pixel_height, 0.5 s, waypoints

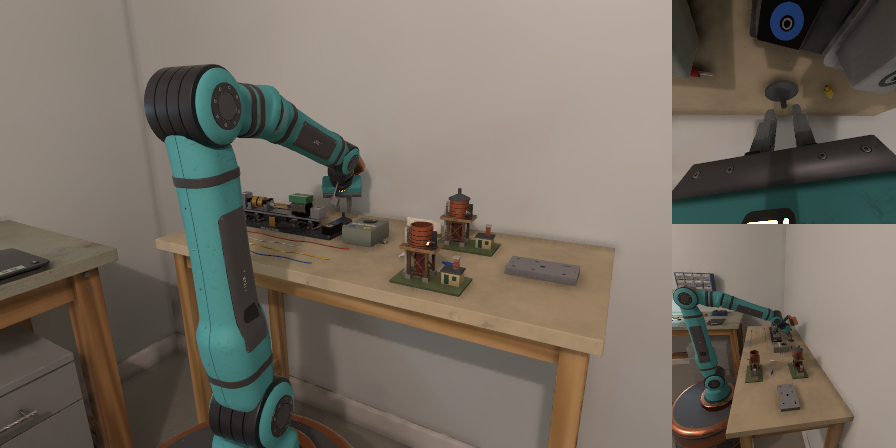R 11 338 1325, 2 78 62, -100 0 4, 23. Camera 396, -1 28 96, 100 3 0

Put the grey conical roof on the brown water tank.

R342211037500497500500
